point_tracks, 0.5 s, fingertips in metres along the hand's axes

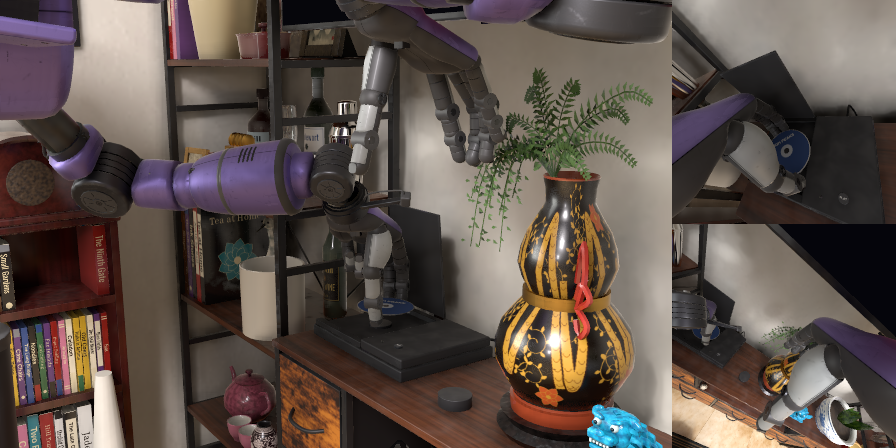R 119 -105 1180, 1 98 21, 84 -13 53, 168, tips 26 -18 216, 37 182 218, 7 183 219, -22 184 213, -49 181 180. L 104 164 1629, 11 98 18, -34 21 -92, 115, tips 27 -9 218, 42 -150 219, 11 -150 219, -17 -71 109, -37 -70 99. Camera 594, -1 -98 -21
0: (414.4, 72.7, 1.155)
1: (362.7, 158.7, 1.130)
2: (460.7, 148.9, 1.230)
3 thumb: (0.026, -0.018, 0.216)
4 index: (0.037, 0.182, 0.218)
5 middle: (0.007, 0.183, 0.219)
6 ring: (-0.022, 0.184, 0.213)
7 little: (-0.049, 0.181, 0.180)
10: (379.5, 245.9, 1.607)
11: (375.4, 312.0, 1.567)
12: (393.8, 292.6, 1.691)
13 thumb: (0.027, -0.009, 0.218)
14 index: (0.042, -0.150, 0.219)
15 middle: (0.011, -0.150, 0.219)
16 ring: (-0.017, -0.071, 0.109)
17 little: (-0.037, -0.070, 0.099)

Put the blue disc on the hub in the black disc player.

0: (414.4, 72.5, 1.155)
1: (362.7, 158.6, 1.130)
2: (460.7, 148.7, 1.230)
10: (373.7, 242.0, 1.642)
11: (371.6, 306.6, 1.605)
12: (385.3, 287.2, 1.729)
13 thumb: (0.027, -0.011, 0.218)
14 index: (0.041, -0.149, 0.219)
16 ring: (-0.017, -0.072, 0.109)
